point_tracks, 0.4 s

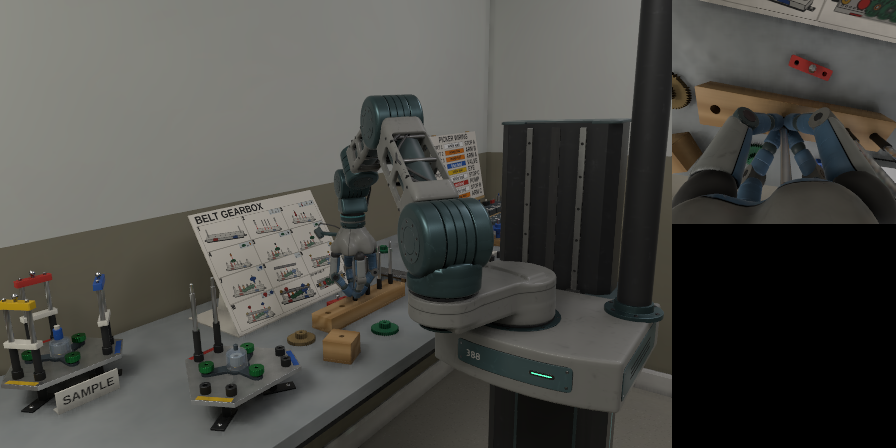R 46 160 1268, 4 98 22, 96 -9 25, 6, tips 0 -13 156, 13 0 157, 0 12 157, -12 0 157. Base. Camera 492, -4 -98 -22
0: (352.6, 240.9, 1.242)
1: (348.9, 289.4, 1.265)
2: (359.3, 288.0, 1.271)
3: (0.000, -0.013, 0.156)
4: (0.013, 0.000, 0.157)
5: (0.000, 0.012, 0.157)
6: (-0.012, 0.000, 0.157)
base: (0.000, 0.000, 0.000)

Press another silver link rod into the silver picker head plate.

0: (352.5, 238.9, 1.241)
1: (350.1, 287.3, 1.264)
2: (358.0, 286.3, 1.270)
3: (0.000, 0.014, 0.137)
4: (-0.029, 0.000, 0.122)
5: (0.000, -0.029, 0.122)
6: (0.030, 0.000, 0.122)
